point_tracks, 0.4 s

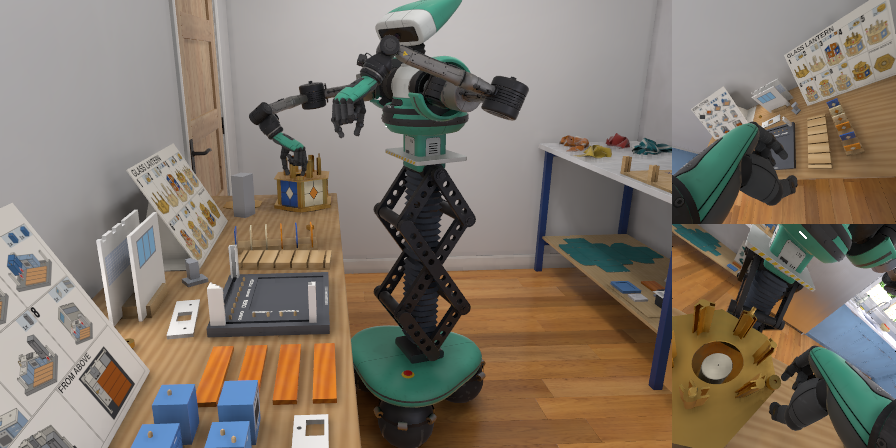R -140 -179 1837, 2 96 28, 99 3 -16, 22, tips 15 22 125, 14 74 127, 7 43 75, -10 40 66, -21 39 59. L 33 -232 1356, 4 95 30, 90 -16 40, 15, tips 15 -26 124, 15 -68 125, 7 -43 74, -10 -40 66, -21 -39 60. Base. Camera 513, -2 -96 -30
0: (292.5, 135.0, 1.803)
1: (288.0, 170.3, 1.841)
2: (299.9, 170.5, 1.834)
3: (0.015, 0.022, 0.125)
4: (0.014, 0.074, 0.127)
5: (0.007, 0.043, 0.075)
6: (-0.010, 0.040, 0.066)
7: (-0.021, 0.039, 0.059)
10: (346.7, 81.4, 1.319)
11: (354.3, 130.1, 1.363)
12: (341.9, 131.3, 1.349)
13: (0.015, -0.026, 0.124)
14: (0.015, -0.068, 0.125)
15: (0.007, -0.043, 0.074)
16: (-0.010, -0.040, 0.066)
17: (-0.021, -0.039, 0.060)
base: (0.000, 0.000, 0.000)

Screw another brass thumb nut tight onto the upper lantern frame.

0: (297.9, 135.4, 1.807)
1: (293.2, 170.6, 1.845)
2: (305.0, 170.8, 1.839)
5: (0.007, 0.044, 0.075)
10: (346.8, 81.4, 1.319)
11: (354.3, 130.0, 1.363)
12: (341.9, 131.3, 1.349)
13: (0.015, -0.027, 0.124)
16: (-0.010, -0.039, 0.065)
17: (-0.022, -0.039, 0.059)
